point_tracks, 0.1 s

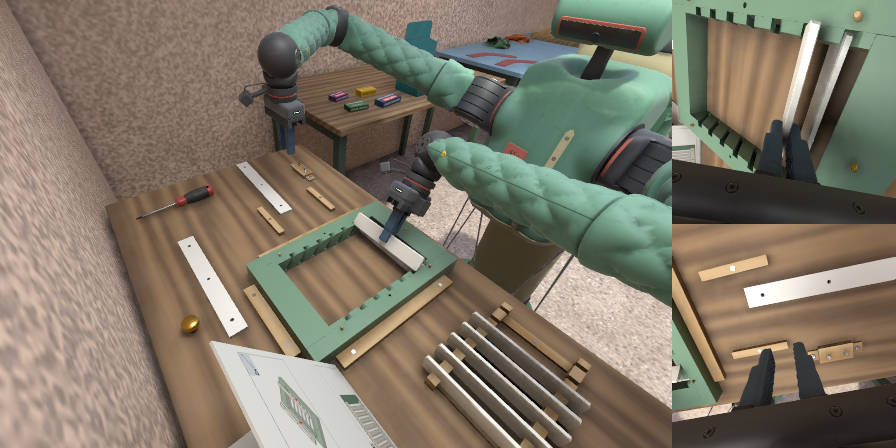R -124 -198 779, -2 75 66, -62 -53 58, 22. L 116 28 690, -45 86 25, 63 11 77, 6. Camera 532, 3 -75 -67
0: (282.1, 97.9, 0.699)
1: (290.8, 148.9, 0.767)
2: (282.2, 142.7, 0.791)
10: (413.2, 188.6, 0.660)
11: (388.9, 235.9, 0.700)
12: (383.1, 235.0, 0.680)

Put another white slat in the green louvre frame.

0: (282.1, 97.8, 0.699)
1: (290.8, 148.9, 0.767)
2: (282.2, 142.7, 0.791)
10: (412.5, 190.3, 0.661)
11: (386.9, 236.8, 0.700)
12: (382.5, 236.2, 0.685)
